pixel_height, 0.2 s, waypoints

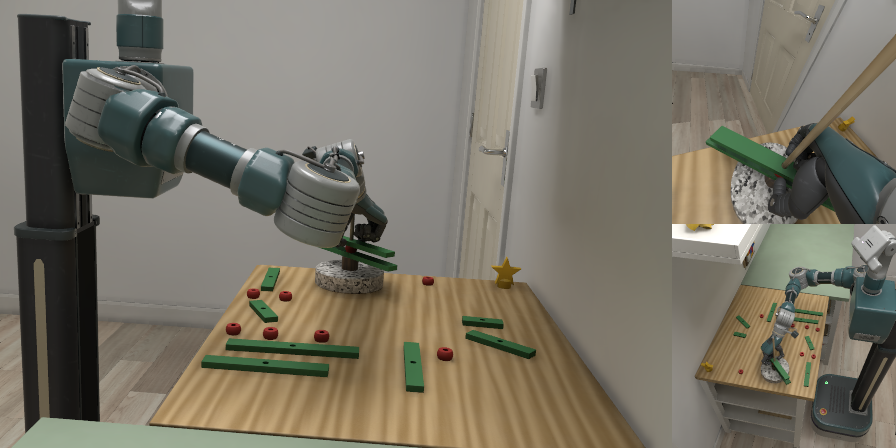R 49 328 1339, -17 96 20, 75 0 66, 21, tips 17 22 107, 17 72 108, 6 44 70, -10 42 61, -21 40 56. Base. Camera 409, 1 21 98, 100 -5 0

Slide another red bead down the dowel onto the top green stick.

R352245083500500500501t500500500i500501500m500499503r500500502l500499503 B500500500
